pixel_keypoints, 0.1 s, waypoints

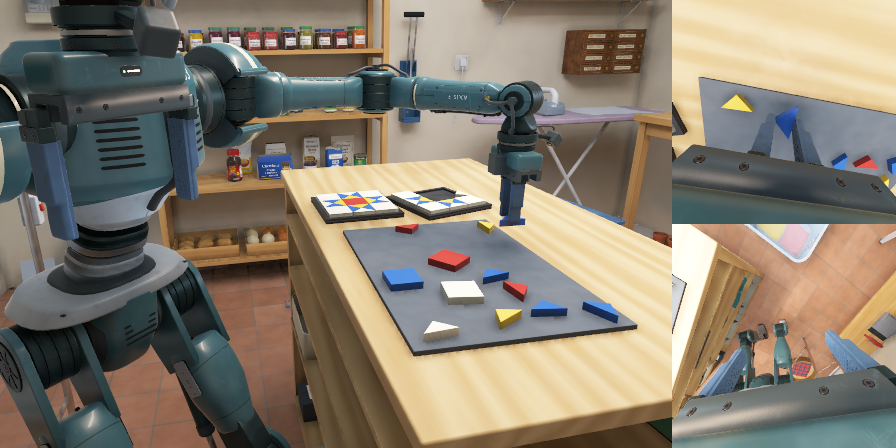R -172 -18 435, 2 94 33, -54 29 -79, 110. L 328 -22 973, 2 94 33, 15 32 -93, 25. Base. Camera 376, -2 -94 -33

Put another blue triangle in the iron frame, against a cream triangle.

R273243500 L655372604655461606645454595 B500500500
